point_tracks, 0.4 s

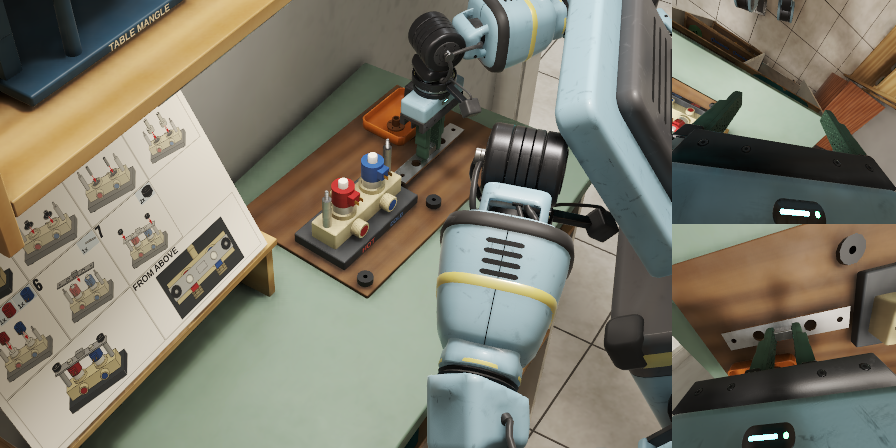R 154 -130 1633, 1 70 71, -63 56 -55, 23. L 174 92 1046, 1 70 71, -26 69 -68, 110. Base. Camera 1110, -1 -70 -71
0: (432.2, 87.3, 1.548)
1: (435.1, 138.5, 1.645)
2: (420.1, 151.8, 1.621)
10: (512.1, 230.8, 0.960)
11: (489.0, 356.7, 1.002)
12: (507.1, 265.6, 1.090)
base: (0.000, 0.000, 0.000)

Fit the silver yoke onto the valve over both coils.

0: (434.7, 58.6, 1.508)
1: (436.5, 113.6, 1.604)
2: (423.2, 125.1, 1.583)
10: (512.4, 230.9, 0.960)
11: (489.3, 356.9, 1.001)
12: (507.3, 265.7, 1.090)
